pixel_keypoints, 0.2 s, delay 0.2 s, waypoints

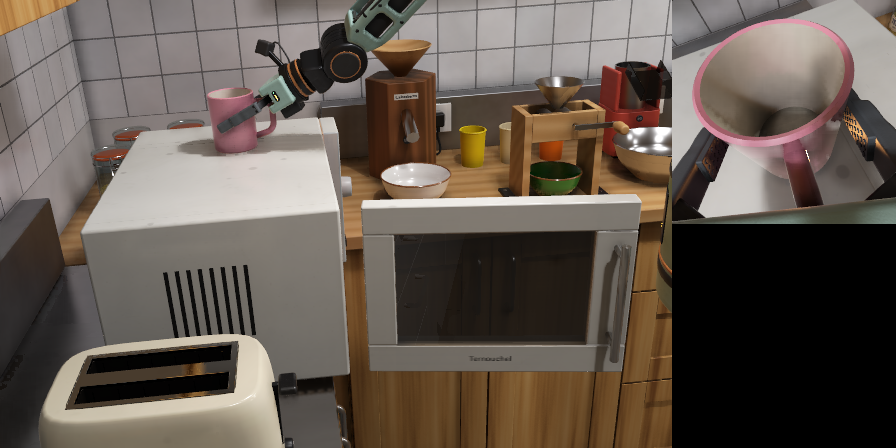R -182 -183 1252, -85 43 32, 14 -40 91, 78. Camera 1567, -6 -91 -40

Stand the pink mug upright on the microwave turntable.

R456268491392330494405311488
